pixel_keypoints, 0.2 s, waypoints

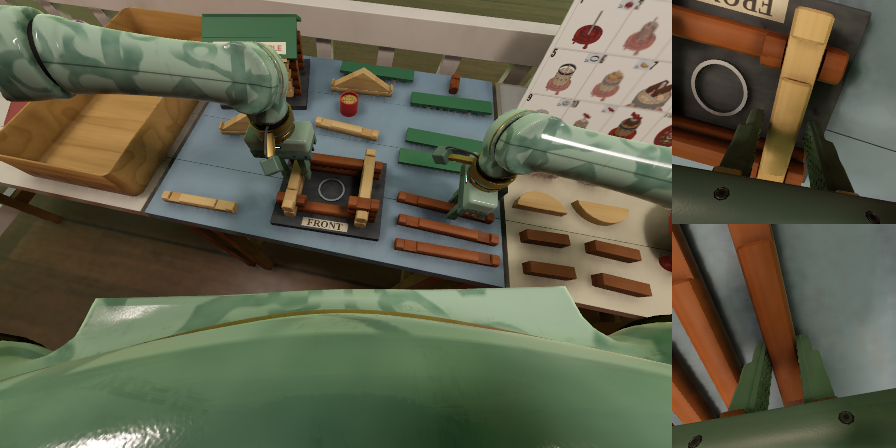R 263 -34 522, 0 40 92, 27 -89 38, 23. L -84 -109 497, 12 39 91, -98 -10 17, 37. Base. Camera 1324, 0 -39 -92

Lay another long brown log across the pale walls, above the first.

R651407422617467447617455431 L428335413438408433466410432 B500500500
